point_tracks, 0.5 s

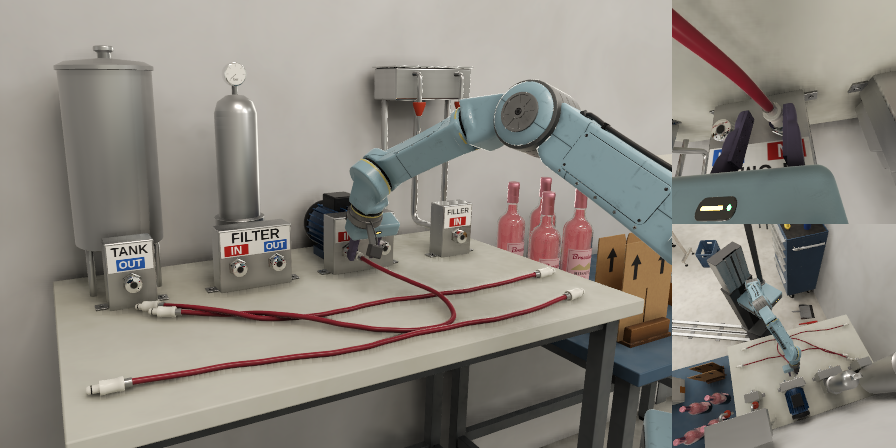R 37 61 1181, -20 79 58, -90 10 -43, 36. Base. Camera 392, 0 -97 -23
0: (366.3, 205.9, 1.111)
1: (364.9, 251.2, 1.194)
2: (341.0, 254.5, 1.169)
base: (0.000, 0.000, 0.000)

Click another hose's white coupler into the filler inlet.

0: (366.4, 199.7, 1.103)
1: (365.2, 245.9, 1.185)
2: (341.0, 249.1, 1.161)
